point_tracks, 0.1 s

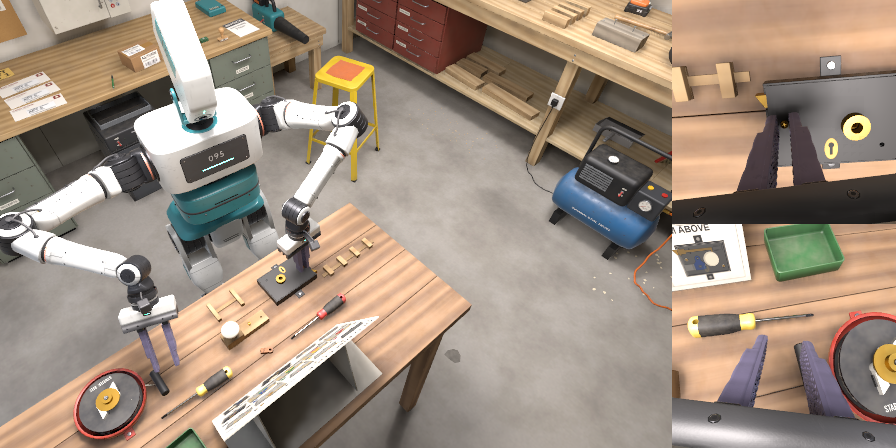R -432 354 1165, 19 94 28, -94 26 -23, 39. L -105 130 1438, 1 63 77, -72 55 -43, 13. Base. Camera 2103, 0 -64 -77
0: (150.9, 320.3, 1.131)
1: (177.0, 358.1, 1.172)
2: (153.5, 365.7, 1.158)
10: (298.7, 241.4, 1.345)
11: (297.7, 267.5, 1.431)
12: (305.5, 261.4, 1.445)
base: (0.000, 0.000, 0.000)

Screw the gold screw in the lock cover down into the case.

0: (150.9, 320.3, 1.131)
1: (176.9, 358.1, 1.172)
2: (153.4, 365.6, 1.158)
10: (298.8, 241.2, 1.345)
11: (299.9, 268.5, 1.428)
12: (303.3, 260.1, 1.448)
